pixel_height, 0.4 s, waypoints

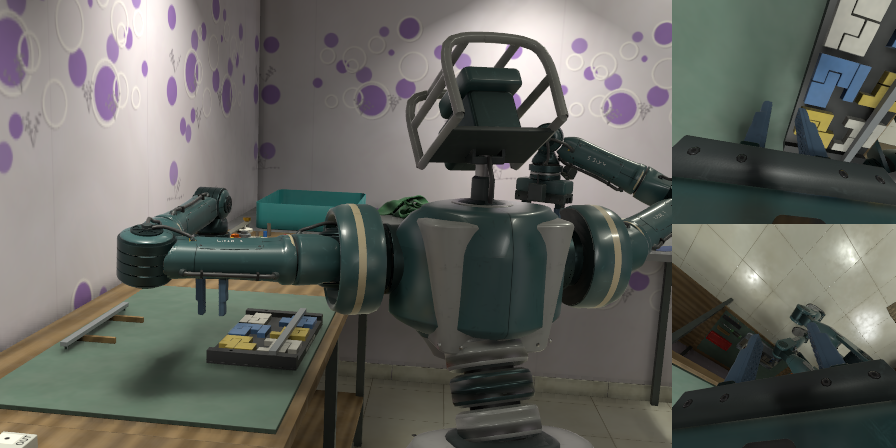R 450 278 1581, 0 100 -1, 77 0 -64, 57. L -229 416 1414, 1 100 0, 99 -1 -15, 31. Base. Camera 499, 1 17 99, 100 -3 0

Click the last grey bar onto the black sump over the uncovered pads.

R539234221 L137309080500500501500 B500500500
